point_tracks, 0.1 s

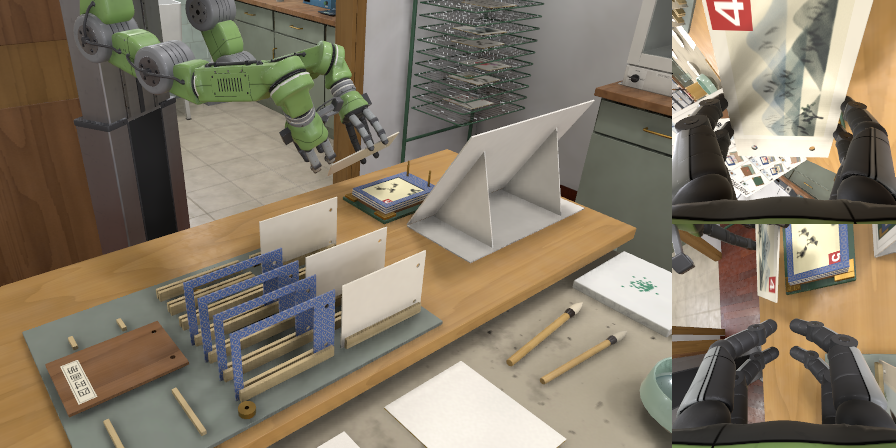R -42 -146 1263, 18 44 88, 53 71 -47, 13, tips 18 -15 147, 18 14 147, -18 15 147, -18 -14 146. L 90 -183 1415, 44 90 -7, -9 12 99, 119, tips 19 68 148, 18 -67 147, -18 -67 147, -18 68 148. Base. Camera 651, 2 -87 -49
0: (303.4, 123.6, 1.157)
1: (312.1, 151.3, 1.270)
2: (319.9, 161.2, 1.255)
3: (0.018, -0.015, 0.147)
4: (0.018, 0.014, 0.147)
5: (-0.018, 0.015, 0.147)
6: (-0.018, -0.014, 0.146)
10: (350.2, 105.2, 1.423)
11: (367.6, 155.0, 1.484)
12: (376.2, 141.0, 1.346)
13: (0.019, 0.068, 0.148)
14: (0.018, -0.067, 0.147)
15: (-0.018, -0.067, 0.147)
16: (-0.018, 0.068, 0.148)
base: (0.000, 0.000, 0.000)

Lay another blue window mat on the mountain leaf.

0: (290.6, 128.4, 1.107)
1: (299.1, 162.4, 1.215)
2: (307.2, 172.0, 1.197)
10: (362.5, 107.4, 1.393)
11: (370.1, 156.5, 1.468)
12: (388.2, 152.4, 1.349)
13: (0.019, 0.050, 0.152)
14: (0.018, -0.037, 0.151)
15: (-0.018, -0.038, 0.151)
16: (-0.018, 0.039, 0.152)
